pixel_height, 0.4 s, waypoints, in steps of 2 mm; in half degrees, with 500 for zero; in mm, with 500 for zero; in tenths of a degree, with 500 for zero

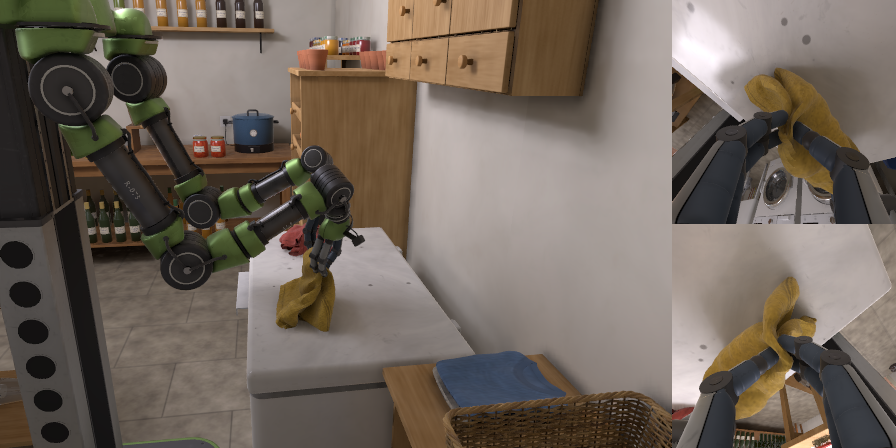R -29 488 1088, -28 96 2, -54 -14 -83, 0, tips 0 -11 144, 12 2 147, -12 6 147. L -49 487 1219, -26 96 -10, 78 14 -61, 1, tips 0 14 145, 12 -4 148, -12 -5 147. Base. Camera 1484, 0 32 95, 100 -1 0

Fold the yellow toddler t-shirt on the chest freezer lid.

R336276485500500502500t500527485i500477487m500477487 L328255486500500502499t500470483i500525485m500523487 B500500500
